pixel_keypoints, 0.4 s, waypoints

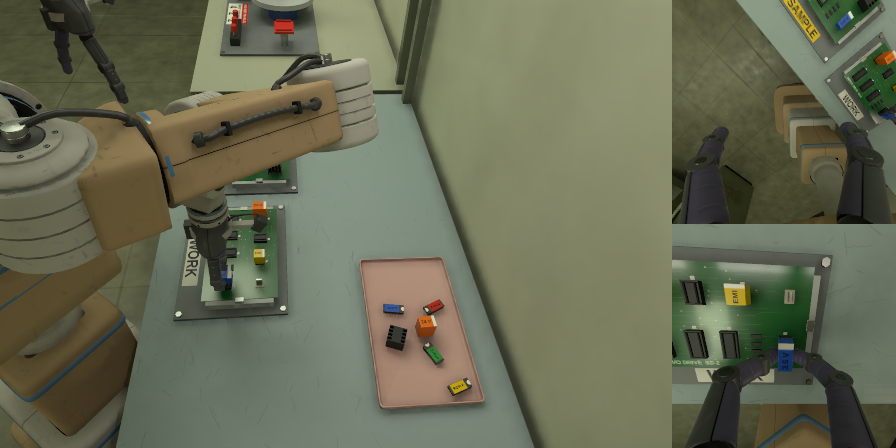R -202 89 806, -5 69 72, 10 72 -68, 10, tips 0 -12 145, 0 15 147. L -426 -252 801, -5 67 74, 83 45 -34, 126, tips 0 75 146, 0 -74 147. Base. Camera 724, 5 -67 -74

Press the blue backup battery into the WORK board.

R376506504386569498386583507t500523487i500465480 L232181500286307500232264500 B500500501
